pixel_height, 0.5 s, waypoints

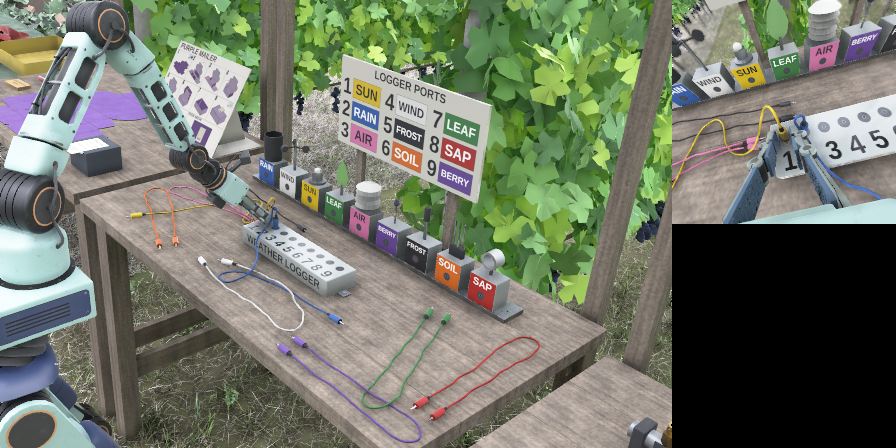R -143 850 1699, 54 71 45, 65 -2 -76, 23. Base. Camera 922, 2 45 89, 100 -5 0

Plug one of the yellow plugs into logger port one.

R257212080499500501499 B500500500
